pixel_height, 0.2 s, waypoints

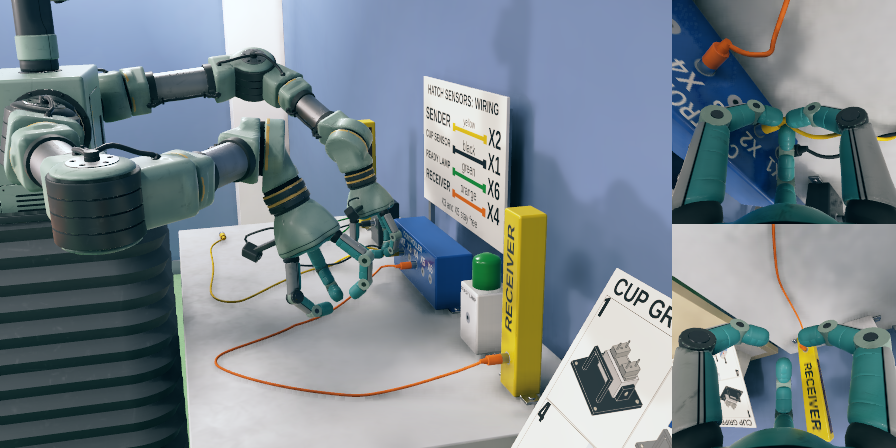R -5 392 988, 42 90 -10, 70 -25 67, 34, tips 0 -25 133, 21 12 133, -21 12 132. L 83 485 1469, 28 95 -9, -95 27 -13, 7, tips 0 11 133, 11 -4 133, -11 -3 132. Base. Camera 530, -1 27 96, 100 3 0

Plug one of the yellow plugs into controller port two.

R341302138500500500501t500500500i500500500m500500500 L382255046500500500493t500498499i496500499m503499499 B500500500
